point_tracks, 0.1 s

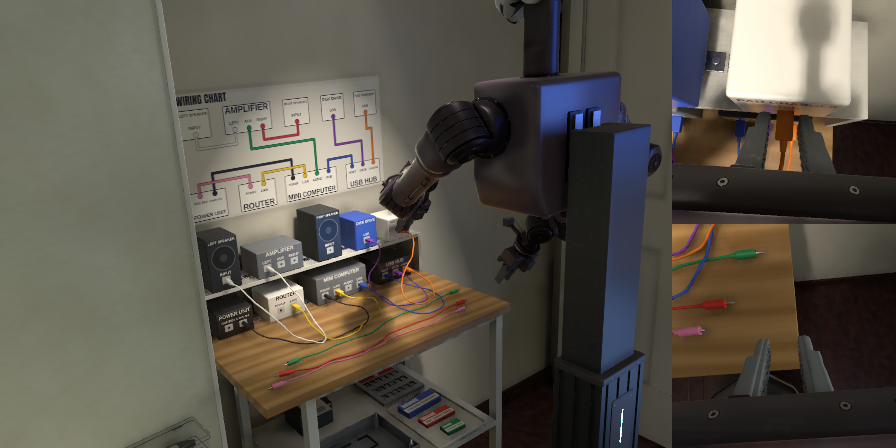R 485 154 1633, -26 69 68, 83 -21 52, 25. L 218 11 1837, -24 70 67, 83 -21 52, 25. Base. Camera 1565, -7 -96 -27
0: (522.0, 248.9, 1.552)
1: (496.9, 278.1, 1.621)
2: (507.3, 274.1, 1.645)
10: (414.0, 199.7, 1.757)
11: (406.9, 225.1, 1.849)
12: (396.4, 228.0, 1.826)
base: (0.000, 0.000, 0.000)

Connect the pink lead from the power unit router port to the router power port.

0: (520.6, 249.0, 1.551)
1: (496.1, 277.9, 1.623)
2: (506.9, 274.1, 1.645)
10: (416.6, 198.1, 1.746)
11: (409.2, 223.7, 1.838)
12: (398.7, 226.6, 1.815)
